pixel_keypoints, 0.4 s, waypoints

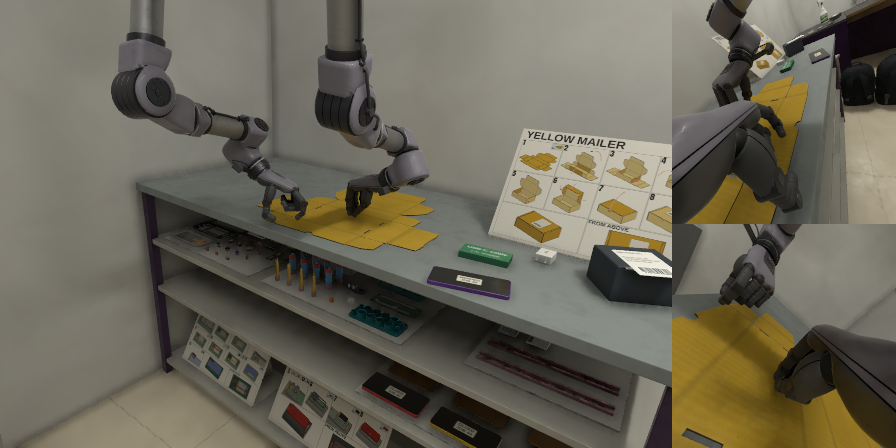R 47 -34 1205, -26 78 57, -73 -54 41, 0, tips 15 41 123, 21 51 125, 5 50 125, -11 51 122, -29 52 110. L -130 -10 1145, 9 99 13, -99 8 8, 33, tips 16 -13 111, 24 -79 113, 5 -43 74, -11 -40 66, -27 -38 59. Base. Camera 406, 3 -94 -34

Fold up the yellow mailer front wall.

R529428502519486502513480502t500502500i500498499m500500500r500500500 L445424500438494501461492500t500500500i500500500m500500500r500500500l500500500 B500500500
